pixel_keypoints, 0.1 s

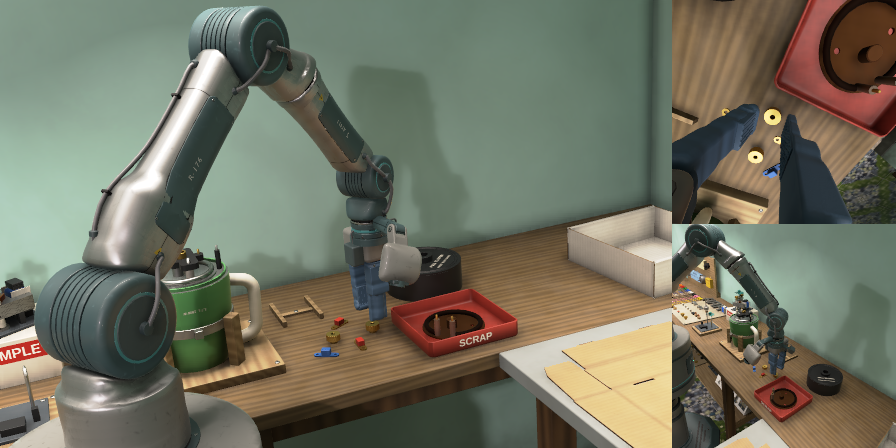R 71 155 1556, 9 95 30, 48 22 -85, 32. Camera 681, -10 -95 -31

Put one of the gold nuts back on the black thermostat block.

R534540501532628502547642502
